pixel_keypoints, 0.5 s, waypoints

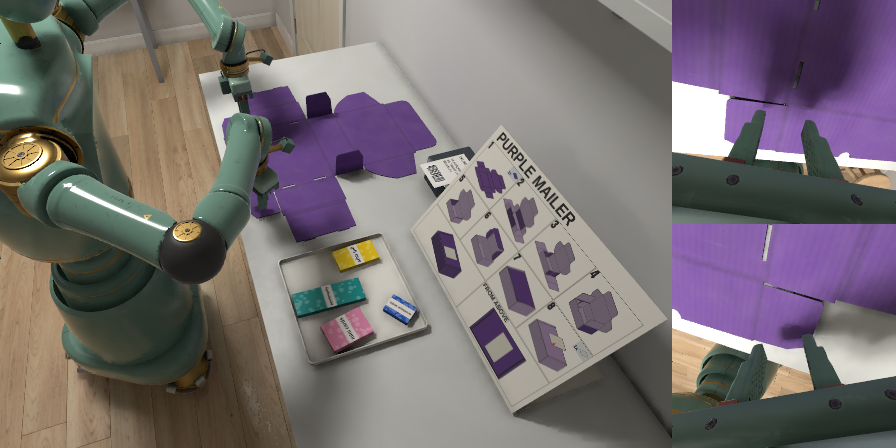R -182 -60 1038, -9 50 86, 73 62 -28, 40. L -238 -284 1212, 5 72 70, 33 65 -69, 40. Base. Camera 828, 0 -62 -79

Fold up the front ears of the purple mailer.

R425420490424449497434481491 L389262522400334517397320518 B500500501
